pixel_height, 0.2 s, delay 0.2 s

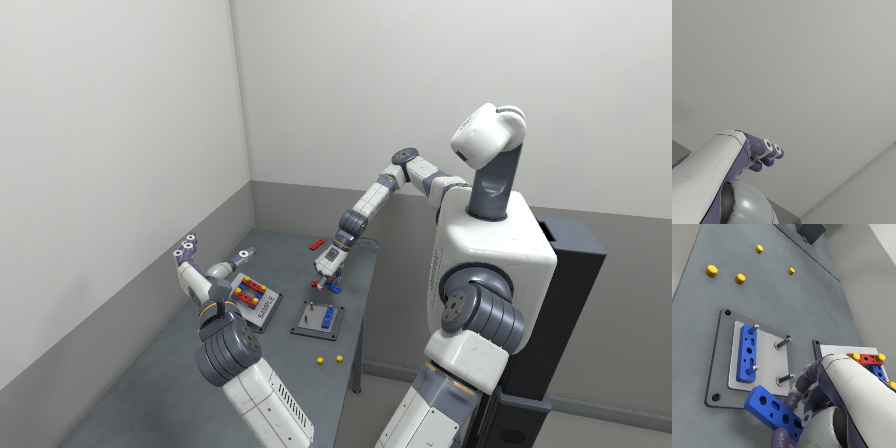R -19 725 902, -9 99 10, -66 1 -75, 9, tips 18 30 106, 18 63 108, 7 45 63, -11 42 56, -22 42 51. L -217 358 568, 19 -13 97, 98 14 -17, 96, tips 15 12 123, 21 -106 124, 4 -106 125, -13 -107 122, -28 -104 102. Camera 784, 0 48 88, 100 0 0

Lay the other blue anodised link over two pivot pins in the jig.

R322291060499537501491t500506497i501491496m500500500r500500500l500500500 L219245426
